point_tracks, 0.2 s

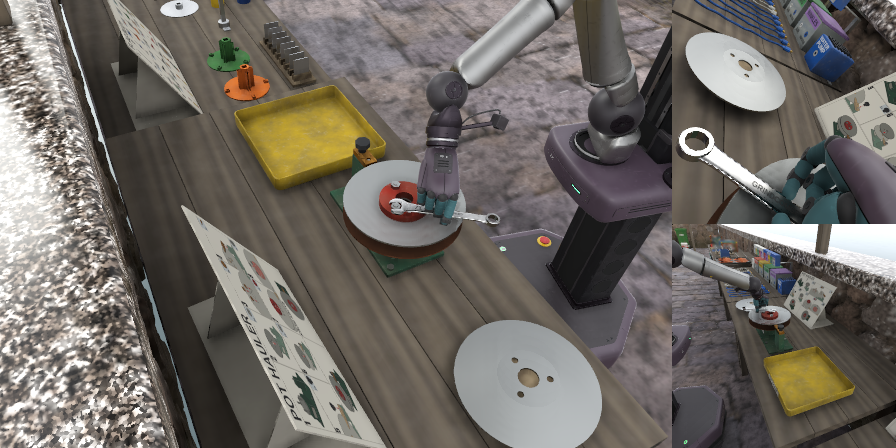R 206 -14 1066, -1 73 68, -10 68 -73, 5, tips 18 32 106, 18 60 108, 7 44 63, -10 42 56, -22 41 51. Base. Camera 1674, 1 -68 -73
0: (449.9, 166.8, 0.984)
1: (440.0, 211.6, 1.075)
2: (440.5, 220.1, 1.057)
3: (0.018, 0.032, 0.106)
4: (0.018, 0.060, 0.108)
5: (0.007, 0.044, 0.063)
6: (-0.010, 0.042, 0.056)
7: (-0.022, 0.041, 0.051)
base: (0.000, 0.000, 0.000)

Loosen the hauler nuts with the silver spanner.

0: (450.3, 166.2, 0.980)
1: (440.5, 212.0, 1.070)
2: (440.8, 218.9, 1.055)
3: (0.018, 0.035, 0.104)
4: (0.019, 0.054, 0.105)
5: (0.007, 0.045, 0.062)
6: (-0.010, 0.043, 0.055)
7: (-0.021, 0.042, 0.050)
